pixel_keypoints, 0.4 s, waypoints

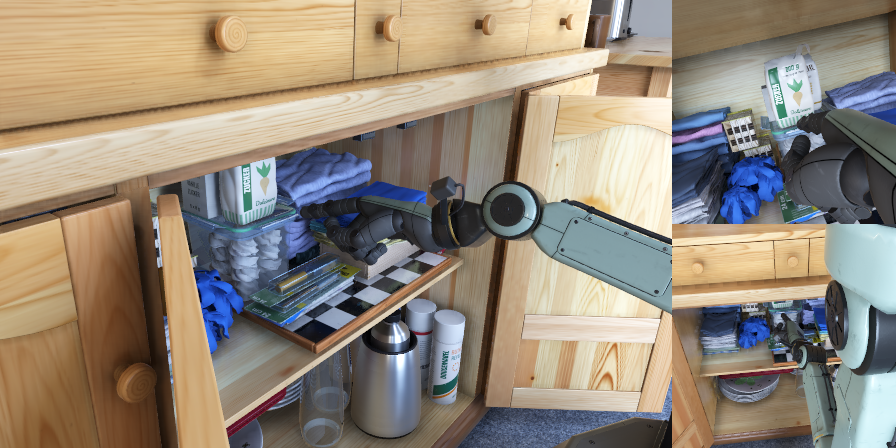R -13 54 780, -78 63 5, -37 -52 77, 0, tips 35 99 103, 33 162 127, 7 48 77, -13 45 71. Camera 497, 2 -93 -37

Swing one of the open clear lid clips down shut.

R565484555497551569496541570t500500500i500502498m500500500r500500500
